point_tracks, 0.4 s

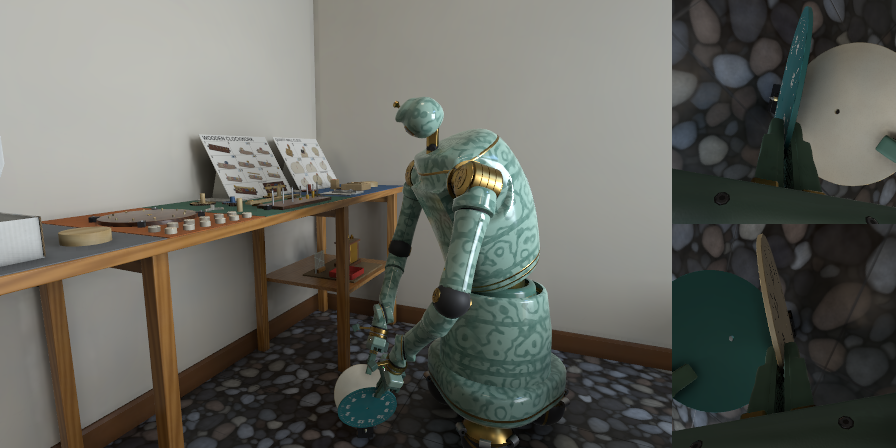R 117 525 1502, -28 93 -22, -9 20 97, 4. L 136 549 1366, -36 83 43, -12 -50 86, 3. Base. Camera 983, -2 -99 -17
0: (376.3, 336.3, 1.528)
1: (368.2, 370.1, 1.490)
2: (367.1, 369.2, 1.513)
10: (392.3, 366.6, 1.314)
11: (376.1, 388.6, 1.376)
12: (377.6, 394.7, 1.356)
base: (0.000, 0.000, 0.000)

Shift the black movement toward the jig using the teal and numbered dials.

0: (376.2, 329.2, 1.524)
1: (368.1, 362.8, 1.485)
2: (367.1, 362.2, 1.504)
10: (392.1, 358.6, 1.309)
11: (375.6, 380.6, 1.372)
12: (376.8, 385.8, 1.355)
